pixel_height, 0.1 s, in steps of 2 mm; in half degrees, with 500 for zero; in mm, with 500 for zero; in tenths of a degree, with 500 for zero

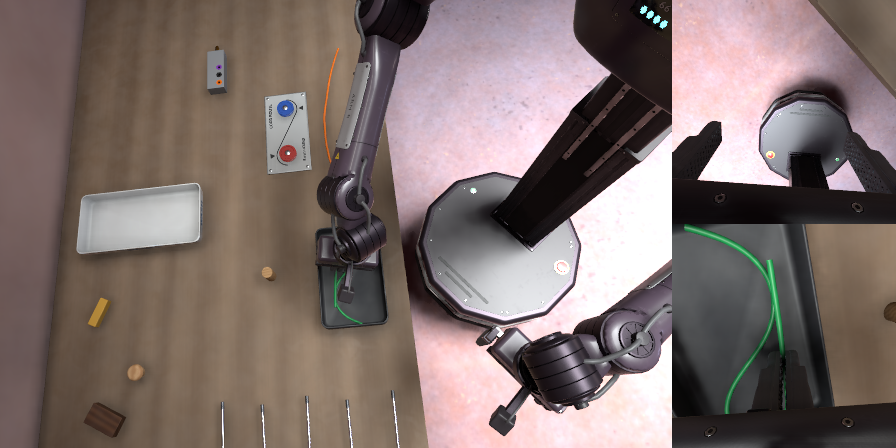R -77 921 204, -27 96 -2, -96 -27 6, 3. L 214 787 2, 0 100 0, -68 0 73, 110. Base. Camera 1759, -8 95 30, 100 9 0

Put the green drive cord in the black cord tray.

R336270415504486500497 L511367486500500500500 B500500500
